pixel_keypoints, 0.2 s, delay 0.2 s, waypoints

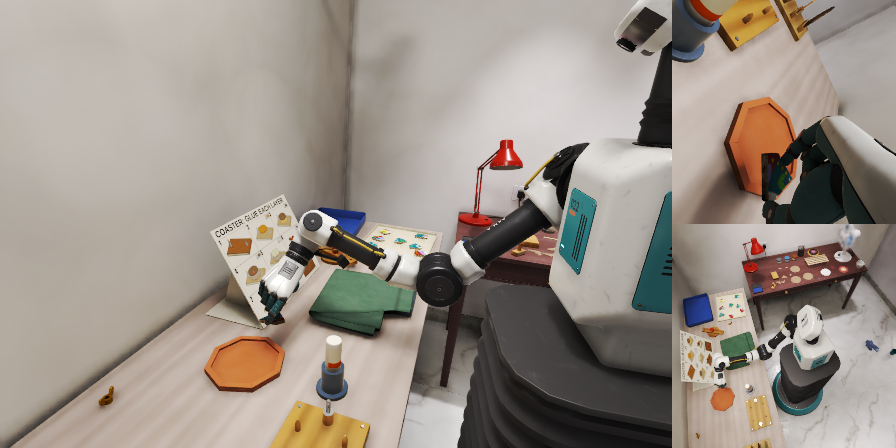R -148 216 868, -38 83 41, -30 31 -90, 26, tips 14 19 124, 15 75 125, 6 45 64, -10 43 57, -22 42 52. Base. Camera 588, 4 -94 -34

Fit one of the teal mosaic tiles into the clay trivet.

R446590463428644450424655463t500508499i501493499m500500501r500500500l500500500 B500500500
